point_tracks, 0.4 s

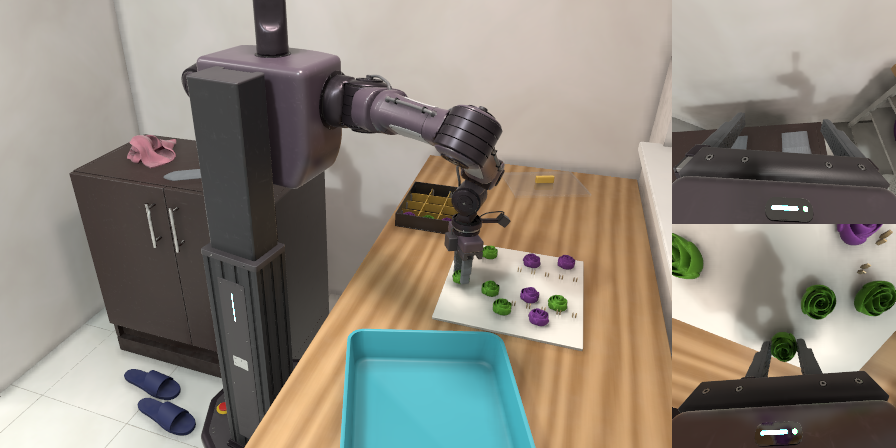R 307 121 1370, 2 88 48, 16 47 -87, 36. L -163 -398 1932, 24 23 94, 88 35 -31, 110. Base. Camera 809, -2 -88 -48
0: (464.9, 229.9, 1.312)
1: (456.5, 266.4, 1.394)
2: (464.6, 279.1, 1.345)
10: (276.1, 91.9, 1.819)
11: (304.1, 113.0, 1.912)
12: (271.8, 102.1, 1.952)
base: (0.000, 0.000, 0.000)

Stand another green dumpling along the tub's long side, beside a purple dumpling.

0: (465.3, 199.9, 1.318)
1: (457.3, 238.5, 1.398)
2: (464.5, 249.0, 1.354)
10: (275.8, 91.8, 1.818)
11: (303.9, 112.9, 1.912)
12: (271.5, 102.0, 1.952)
